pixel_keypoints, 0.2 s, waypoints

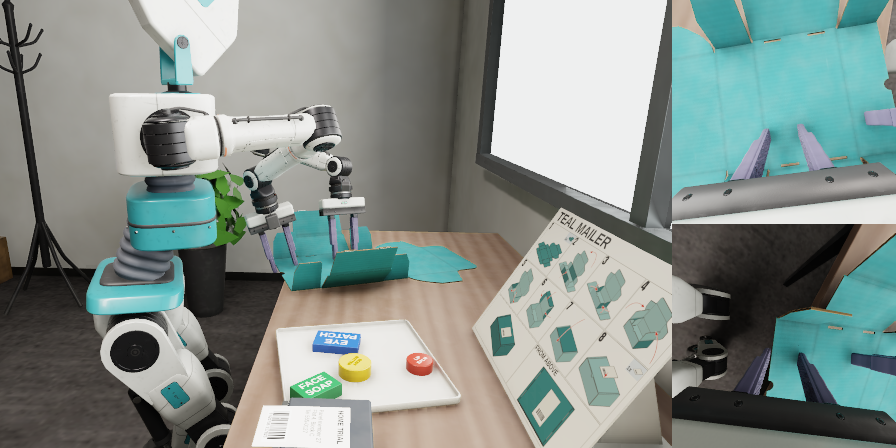R -146 113 1363, 24 91 33, 92 -32 22, 50. L 27 90 1422, 7 100 1, -95 7 -30, 50. Base. Camera 1249, 1 -97 -26

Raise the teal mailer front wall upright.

R438500501438564501461552500 L505488502497550502519547502 B500500500
